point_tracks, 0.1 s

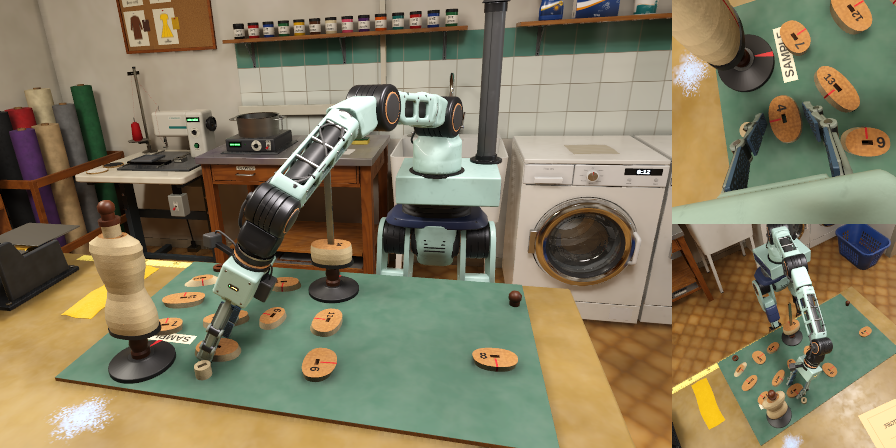R -212 205 837, -41 81 42, 22 -36 91, 65. Base. Camera 517, -5 -93 -36
0: (238.0, 287.2, 0.787)
1: (205.1, 352.1, 0.799)
2: (226.4, 324.2, 0.876)
base: (0.000, 0.000, 0.000)

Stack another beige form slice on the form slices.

0: (238.2, 288.2, 0.787)
1: (205.3, 353.0, 0.799)
2: (226.6, 325.1, 0.877)
